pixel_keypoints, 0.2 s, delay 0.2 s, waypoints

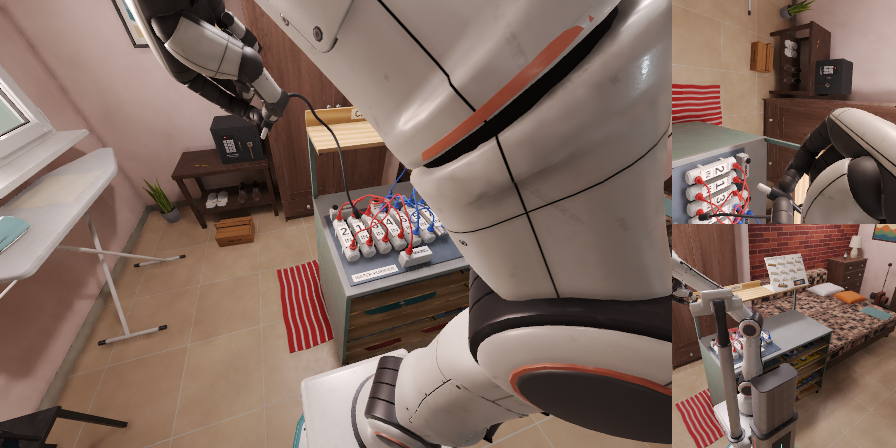R -90 -152 326, 61 35 71, -67 -24 70, 0, tips 24 51 154, 26 79 157, 9 64 88, -14 61 79, -32 60 72. Base. Head -15 43. Camera 1542, 0 -73 -68

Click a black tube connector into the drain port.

R349230499t501511494i502489493m500501500r500501499l501500500 B500499500 E501500
